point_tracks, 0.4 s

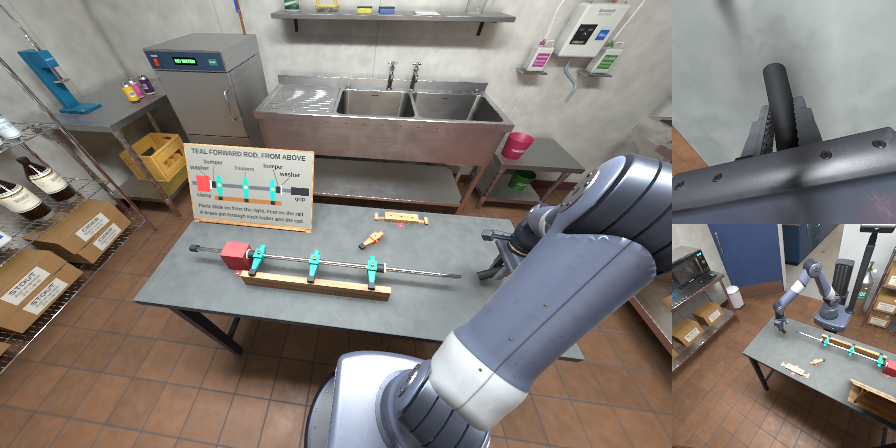R 489 145 681, 2 67 74, 13 -74 66, 24. Base. Head 8 48. Camera 1526, 0 -67 -74
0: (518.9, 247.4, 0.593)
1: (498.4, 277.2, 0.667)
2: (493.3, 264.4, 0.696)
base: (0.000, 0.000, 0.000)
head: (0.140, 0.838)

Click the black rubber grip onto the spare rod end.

0: (534.2, 257.6, 0.589)
1: (492.9, 278.6, 0.666)
2: (490.5, 272.4, 0.680)
